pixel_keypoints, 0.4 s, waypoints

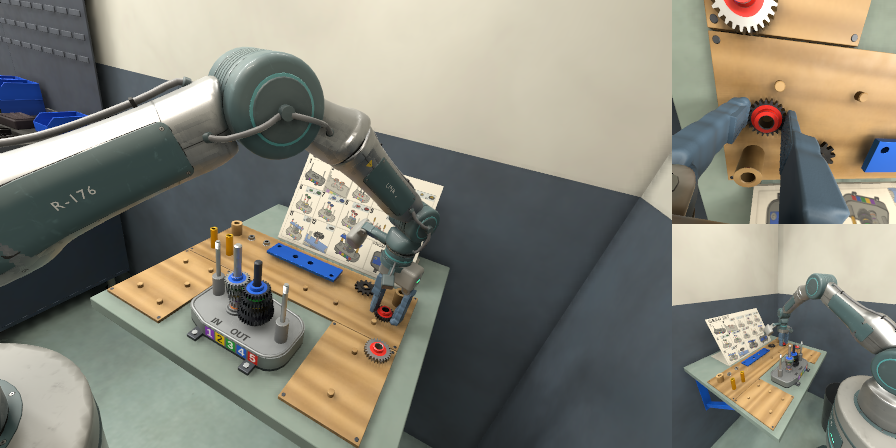R 99 197 736, -22 84 49, -76 -46 45, 42. Base. Camera 503, 16 -88 -45

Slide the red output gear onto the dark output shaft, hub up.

R557554488550623493532605486
